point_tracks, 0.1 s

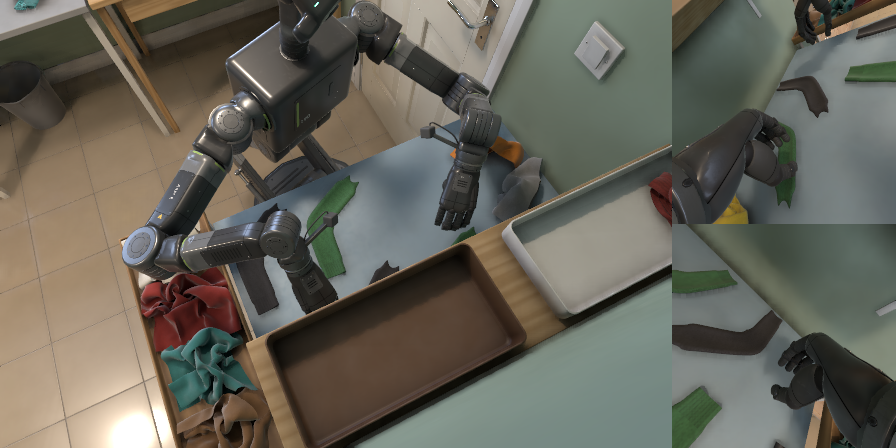R -27 167 936, 3 40 92, 57 75 -34, 30, tips 15 24 124, 21 70 125, 4 69 125, -12 70 122, -27 72 109. L 255 -25 994, 1 46 89, 29 -85 44, 32, tips 15 -23 124, 21 -70 126, 4 -70 125, -12 -71 122, -28 -72 109. Base. Camera 1043, -3 -40 -92
0: (319.8, 283.3, 0.826)
1: (317.0, 288.4, 0.945)
2: (329.4, 306.3, 0.928)
3: (0.015, 0.024, 0.124)
4: (0.021, 0.070, 0.125)
5: (0.004, 0.069, 0.125)
6: (-0.012, 0.070, 0.122)
7: (-0.027, 0.072, 0.109)
10: (454.1, 185.4, 0.887)
11: (443.8, 203.5, 1.005)
12: (439.8, 221.8, 0.983)
13: (0.015, -0.023, 0.124)
14: (0.021, -0.070, 0.126)
15: (0.004, -0.070, 0.125)
16: (-0.012, -0.071, 0.122)
17: (-0.028, -0.072, 0.109)
base: (0.000, 0.000, 0.000)

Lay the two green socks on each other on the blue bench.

0: (320.0, 283.1, 0.826)
1: (317.1, 288.2, 0.945)
2: (329.6, 306.2, 0.928)
3: (0.015, 0.024, 0.125)
10: (454.2, 185.5, 0.888)
11: (443.8, 203.5, 1.006)
12: (439.9, 221.8, 0.983)
base: (0.000, -0.001, 0.024)
